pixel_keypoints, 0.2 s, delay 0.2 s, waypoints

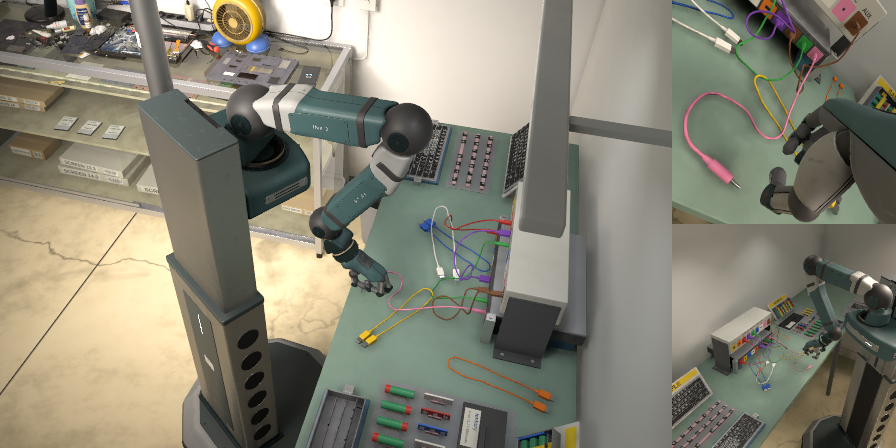R 84 170 1585, 0 72 69, 91 29 -30, 10, tips 18 29 107, 18 65 107, 7 43 75. Base. Camera 1255, 0 -72 -69

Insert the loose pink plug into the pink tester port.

R534548509525593509538600508t500500500i500500500m500500500 B500500500
